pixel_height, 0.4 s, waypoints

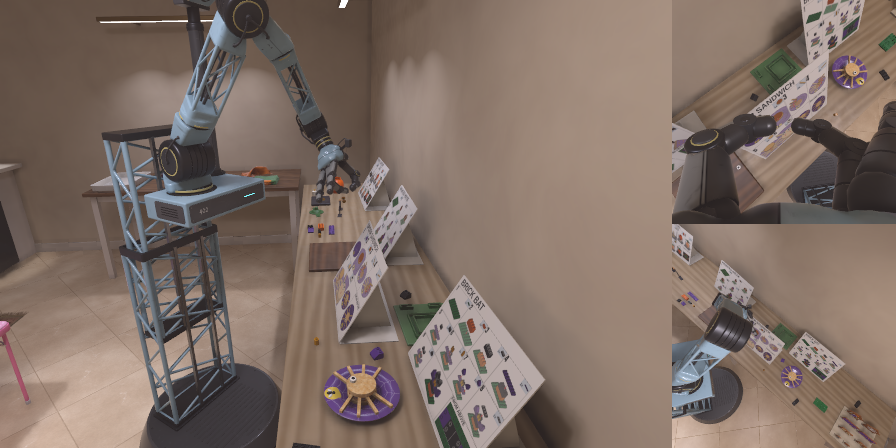R 42 364 1330, 45 79 -41, -65 -2 -76, 18, tips 0 -22 158, 30 125 157, 0 19 160, -30 124 157. Base. Camera 792, -1 34 94, 100 2 0

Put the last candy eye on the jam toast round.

R346208322498509505501t500500500i500500500m500500500r500500500 B500500500
